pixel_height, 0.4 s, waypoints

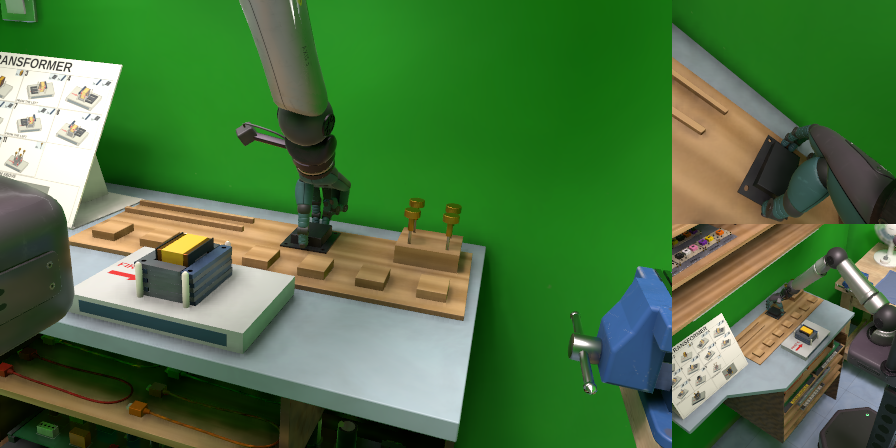R -18 333 874, 0 100 0, 26 1 96, 81, tips 15 -2 124, 24 94 125, 6 95 126, -10 40 66, -21 39 60. Base. Camera 361, 2 34 94, 100 -6 0

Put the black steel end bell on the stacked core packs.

R312229027500500500481t500512500i500487500m500488500r500500500l500500500 B500500500
